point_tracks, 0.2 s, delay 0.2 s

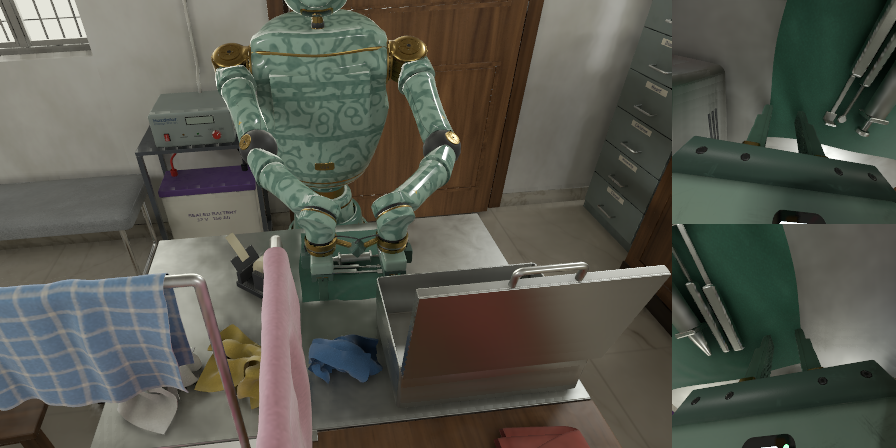R -28 150 1073, 3 81 59, 4 59 -81, 31. L 125 143 1077, 3 80 59, -9 -59 80, 33. Base. Camera 769, -3 -81 -59
0: (320.3, 247.5, 1.002)
1: (322.6, 280.0, 1.094)
2: (323.1, 295.4, 1.052)
10: (390.4, 244.3, 1.006)
11: (386.4, 276.5, 1.098)
12: (390.4, 292.2, 1.056)
base: (0.000, 0.000, 0.000)

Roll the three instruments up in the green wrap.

0: (320.4, 249.3, 1.004)
1: (322.8, 281.6, 1.096)
2: (323.2, 297.0, 1.054)
10: (389.9, 245.6, 1.008)
11: (386.0, 277.9, 1.100)
12: (389.9, 293.1, 1.059)
